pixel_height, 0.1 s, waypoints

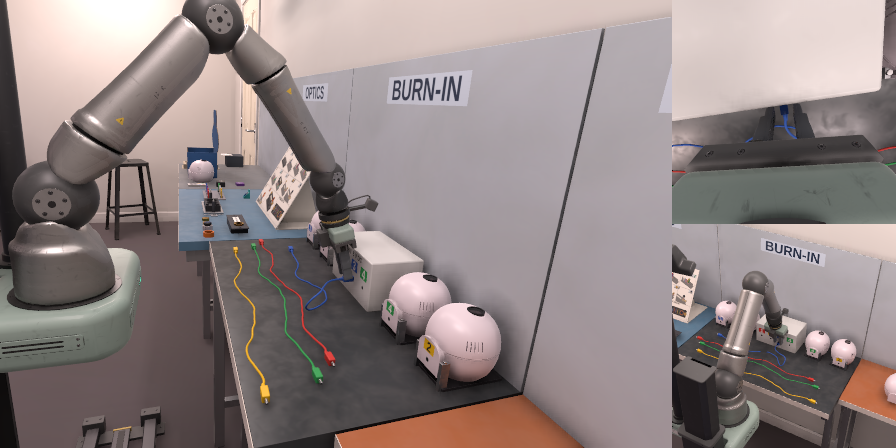R 48 361 900, 25 97 7, 28 0 -96, 26. Base. Camera 425, 2 27 96, 100 -7 0

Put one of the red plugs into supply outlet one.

R339265083500516500500 B500500500
